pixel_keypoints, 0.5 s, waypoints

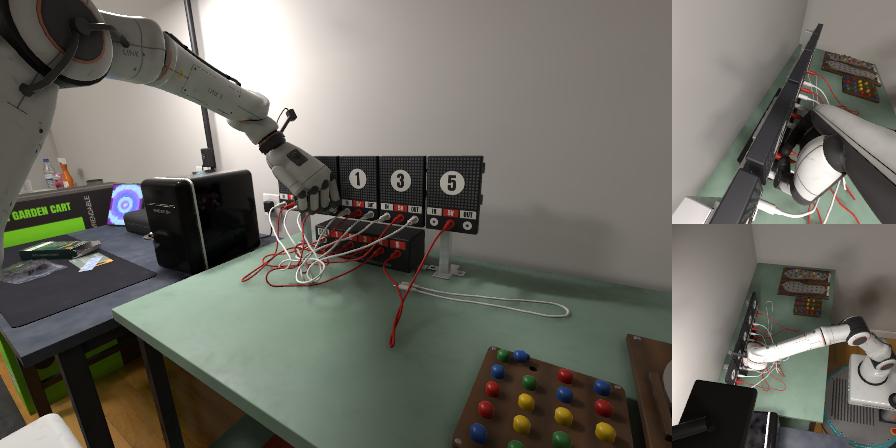R -43 -31 828, 13 75 65, 80 31 -51, 0, tips 24 56 154, 26 81 157, 9 64 89, -14 61 80, -31 59 73. Base. Camera 1097, -6 -96 -28

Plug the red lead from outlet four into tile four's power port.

R476419506480476506486479506t505526483i506473482m500500499r499500500l501500500 B500500500
